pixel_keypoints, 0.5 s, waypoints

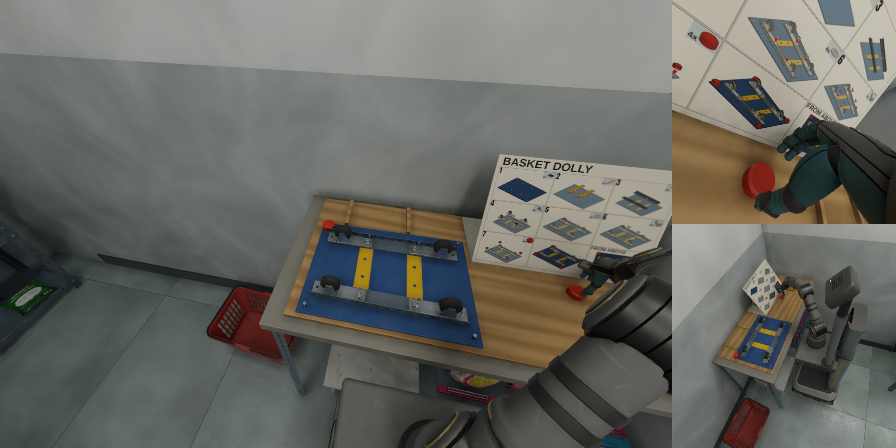R 627 151 637, 0 71 71, 66 -53 53, 50, tips 12 8 105, 20 71 105, 5 71 105. Base. Head 11 45. Camera 1495, 0 -71 -71

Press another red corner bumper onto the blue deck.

R778555530739612524743583529t500500500i500500500m500501501
